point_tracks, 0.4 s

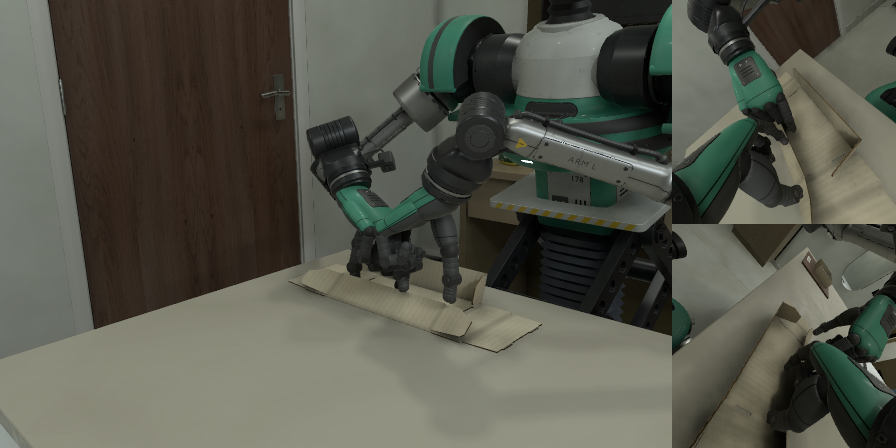R 57 85 869, -10 99 13, 67 16 -72, 42, tips 12 8 124, 14 86 125, 6 44 68, -10 41 60, -21 40 55. L 107 77 772, 9 98 18, 69 7 -72, 41, tips 14 -8 125, 22 -85 126, 6 -43 74, -10 -40 66, -21 -39 59. Base. Camera 319, -3 -97 -25
0: (385.9, 198.3, 0.854)
1: (360.5, 278.8, 0.891)
2: (392.8, 289.2, 0.846)
3: (0.012, 0.008, 0.124)
4: (0.014, 0.086, 0.125)
5: (0.006, 0.044, 0.068)
6: (-0.010, 0.041, 0.060)
7: (-0.021, 0.040, 0.055)
10: (415.3, 189.6, 0.750)
11: (442.1, 289.3, 0.750)
12: (402.9, 282.4, 0.794)
13: (0.014, -0.008, 0.125)
14: (0.022, -0.085, 0.126)
15: (0.006, -0.043, 0.074)
16: (-0.010, -0.040, 0.066)
17: (-0.021, -0.039, 0.059)
base: (0.000, 0.000, 0.000)

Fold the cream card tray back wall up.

0: (382.8, 212.8, 0.857)
1: (361.8, 293.2, 0.891)
2: (385.9, 301.9, 0.858)
3: (0.015, 0.013, 0.124)
4: (0.016, 0.081, 0.125)
5: (0.006, 0.043, 0.069)
6: (-0.010, 0.041, 0.061)
7: (-0.021, 0.040, 0.056)
10: (416.8, 203.7, 0.757)
11: (445.1, 302.2, 0.755)
12: (406.2, 295.5, 0.799)
13: (0.014, -0.007, 0.125)
14: (0.018, -0.084, 0.126)
15: (0.006, -0.043, 0.073)
16: (-0.010, -0.041, 0.066)
